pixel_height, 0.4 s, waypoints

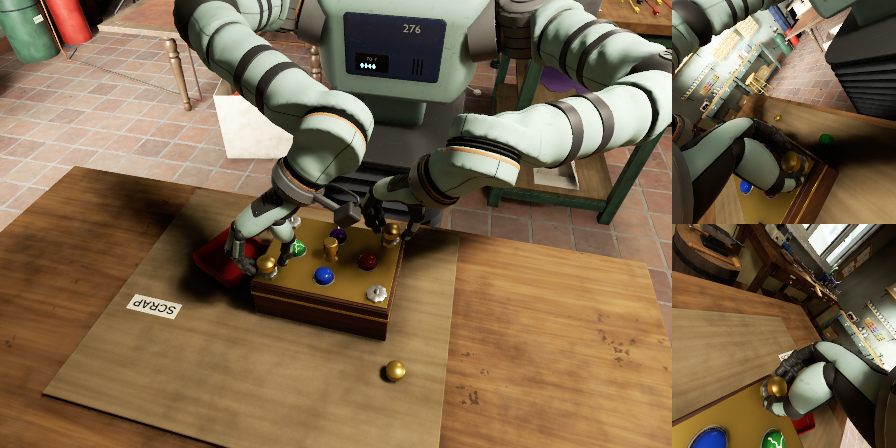R -100 443 379, 0 100 0, -98 0 -19, 28, tips 13 19 104, 20 60 105, 5 60 105. L 71 443 436, 0 100 0, 84 0 -54, 28, tips 13 -19 104, 21 -59 105, 6 -60 105. Base. Camera 558, -1 70 71, 100 2 0

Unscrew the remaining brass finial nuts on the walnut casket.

R265261114500500500495t500504500i500495500m500496500 L391228115500499500494t500495500i499505500m500505500 B500500500
